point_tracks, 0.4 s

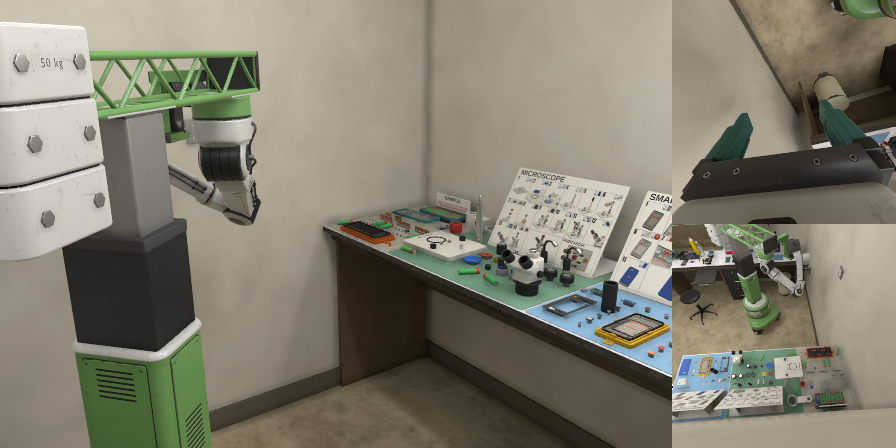R -645 1 1723, -31 93 18, 30 27 -91, 94. Base. Camera 671, -3 -96 -28
0: (126.4, 184.9, 1.702)
1: (116.9, 218.2, 1.775)
2: (115.4, 228.8, 1.671)
base: (0.000, 0.000, 0.000)

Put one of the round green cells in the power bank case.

0: (141.1, 193.2, 1.741)
1: (138.9, 226.3, 1.823)
2: (136.6, 237.2, 1.717)
